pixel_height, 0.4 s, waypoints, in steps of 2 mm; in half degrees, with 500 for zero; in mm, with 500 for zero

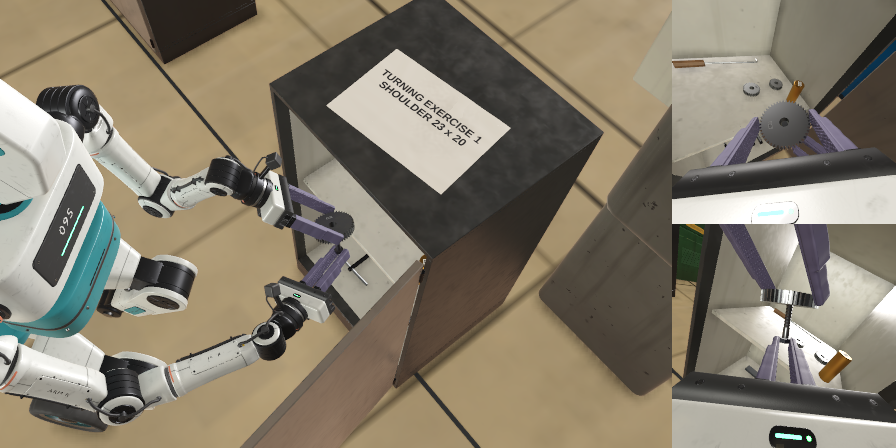R -7 1284 620, 55 16 82, 81 -33 -48, 17. L -23 1204 654, 81 58 -9, 18 -40 -90, 91. Camera 1878, -1 88 48, 100 1 0

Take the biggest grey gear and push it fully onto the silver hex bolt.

R337250302500500500483 L331225334500500499490
